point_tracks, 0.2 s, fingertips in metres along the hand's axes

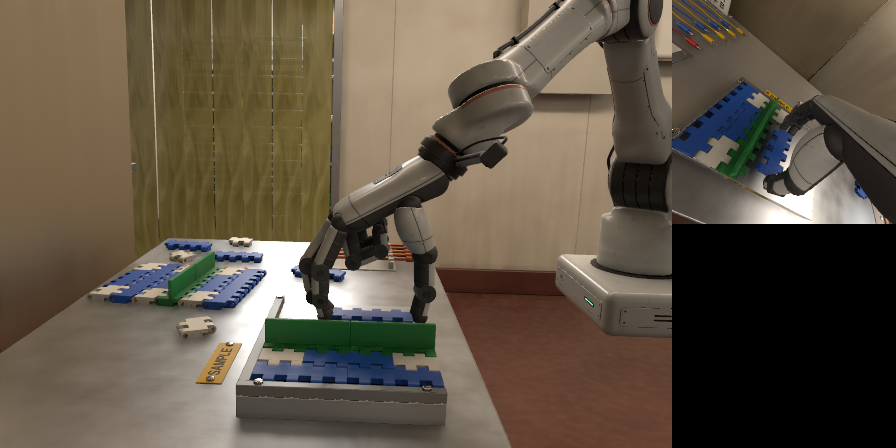R 45 104 781, -2 98 20, -100 -3 3, 94, tips 21 8 177, 33 124 178, 9 124 178, -14 60 79, -31 59 72. Base. Camera 315, 2 -98 -19
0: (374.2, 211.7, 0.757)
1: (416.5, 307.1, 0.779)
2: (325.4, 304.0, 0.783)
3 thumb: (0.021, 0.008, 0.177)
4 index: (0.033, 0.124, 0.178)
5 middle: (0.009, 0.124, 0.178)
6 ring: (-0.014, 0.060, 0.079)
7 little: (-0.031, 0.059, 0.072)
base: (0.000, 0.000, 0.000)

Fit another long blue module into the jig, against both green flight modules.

0: (373.4, 215.9, 0.758)
1: (409.9, 310.9, 0.780)
2: (330.5, 308.3, 0.783)
3 thumb: (0.021, 0.024, 0.177)
4 index: (0.033, 0.116, 0.178)
5 middle: (0.009, 0.116, 0.177)
6 ring: (-0.015, 0.060, 0.079)
7 little: (-0.030, 0.059, 0.072)
